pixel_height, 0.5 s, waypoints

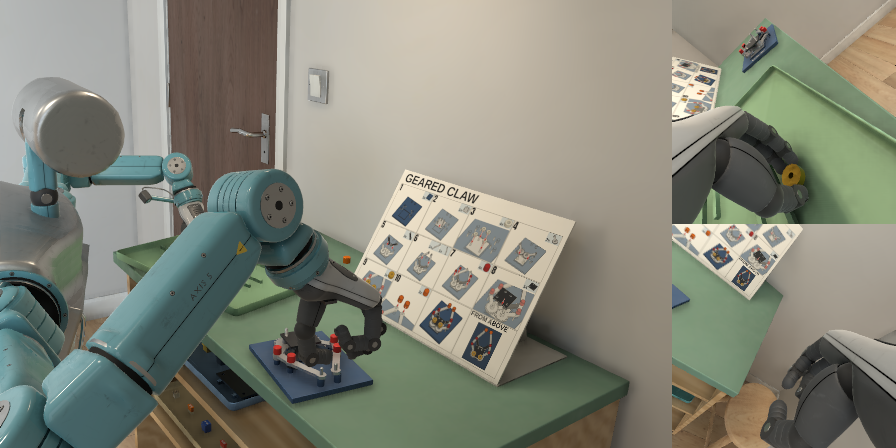R 21 367 654, 0 100 0, 90 0 44, 8, tips 18 30 107, 18 63 108, 6 43 74. L -288 554 1415, 0 100 0, -68 0 73, 22, tips 15 -28 124, 24 -64 126, 6 -66 125. Base. Camera 574, 1 30 95, 100 -5 0

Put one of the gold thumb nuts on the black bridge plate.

R339363208t500499500i500500500m500500500 L197263020500500500481t501487496i499510498m500508497 B500500500
